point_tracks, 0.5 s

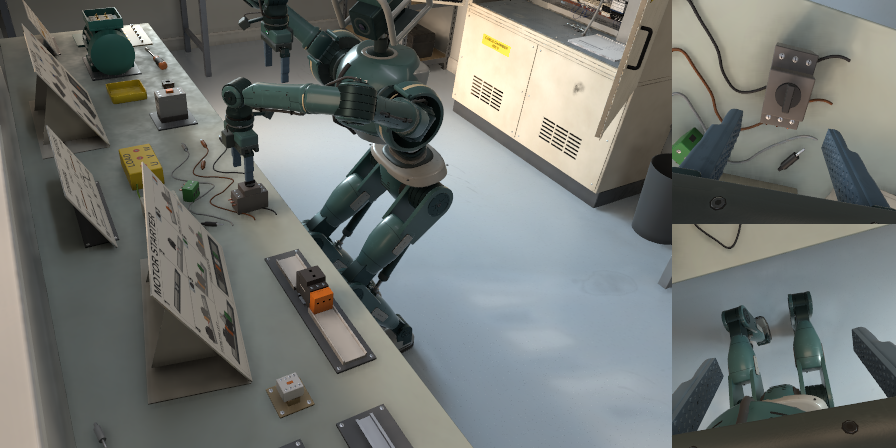R -166 -430 1655, -5 80 60, -45 -56 70, 110. L -239 -141 1523, -4 80 60, 50 53 -68, 68. Base. Camera 929, 5 -80 -60
0: (274.9, 25.9, 1.583)
1: (284.4, 77.8, 1.610)
2: (266.9, 60.3, 1.701)
10: (239.4, 125.9, 1.452)
11: (248.9, 176.2, 1.493)
12: (235.3, 160.1, 1.553)
base: (0.000, 0.000, 0.000)

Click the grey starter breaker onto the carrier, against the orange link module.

10: (246.6, 148.0, 1.494)
11: (255.6, 196.4, 1.536)
12: (242.1, 179.9, 1.596)
